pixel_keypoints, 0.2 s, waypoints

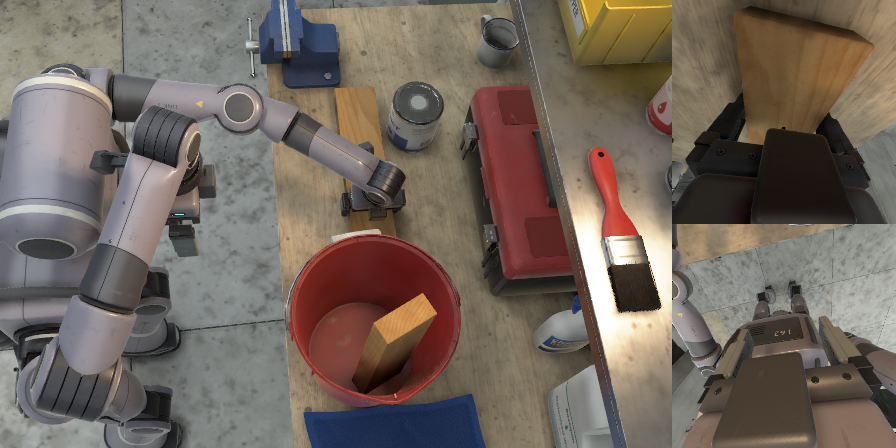R -205 -13 1050, -7 40 91, 10 91 -40, 94. L 69 -35 1588, -10 20 98, -99 6 -11, 94. Camera 1449, 7 -40 -91

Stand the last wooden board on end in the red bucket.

R340425500 L540455503
